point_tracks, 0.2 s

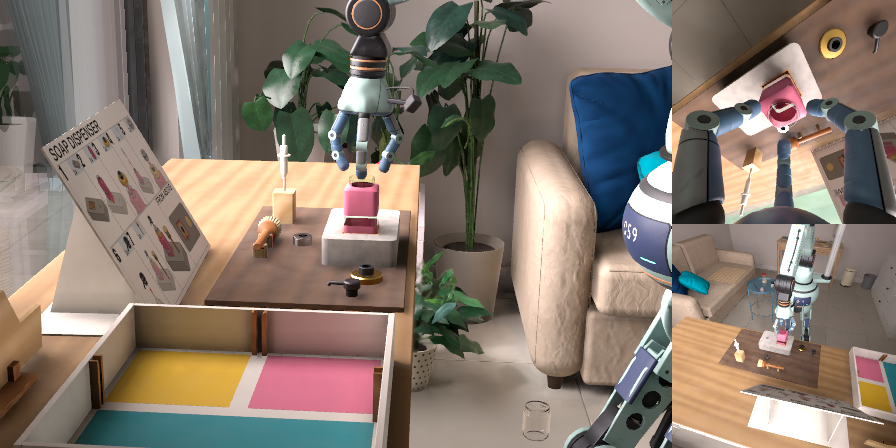R 45 -97 1714, -4 97 26, -91 7 -41, 59, tips 0 -38 146, 33 19 147, -32 19 146. Base. Camera 537, 1 -96 -27
0: (365.9, 93.0, 1.683)
1: (383.3, 163.6, 1.730)
2: (340.7, 165.8, 1.697)
3: (0.000, -0.038, 0.146)
4: (0.033, 0.019, 0.147)
5: (-0.032, 0.019, 0.146)
base: (0.000, 0.000, 0.000)

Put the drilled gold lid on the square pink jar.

0: (373.4, 90.4, 1.646)
1: (385.4, 163.5, 1.697)
2: (341.6, 162.8, 1.660)
3: (0.000, -0.039, 0.146)
4: (0.034, 0.019, 0.147)
5: (-0.034, 0.020, 0.146)
